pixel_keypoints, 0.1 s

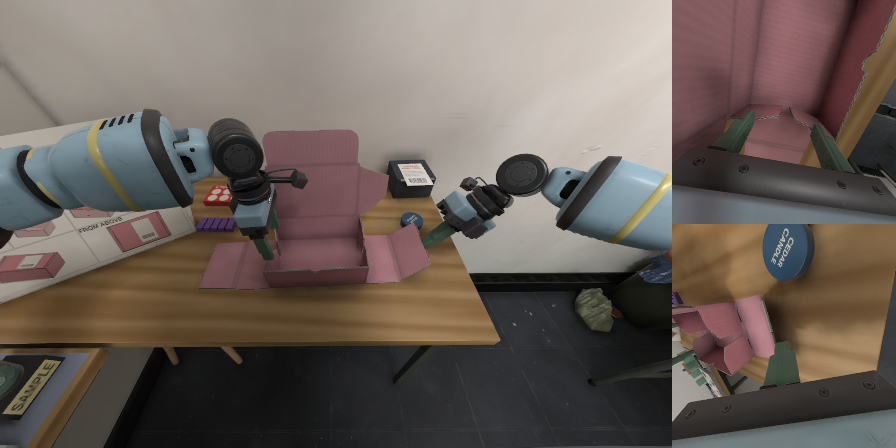R 213 40 516, -56 60 57, 83 36 44, 0. L -140 31 486, 5 69 72, 5 72 -69, 78. Base. Head -1 46. Camera 456, 0 -70 -72

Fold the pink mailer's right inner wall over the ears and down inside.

R624463462581518485588521481 L419461519432553510439499518 B500500500 E500500
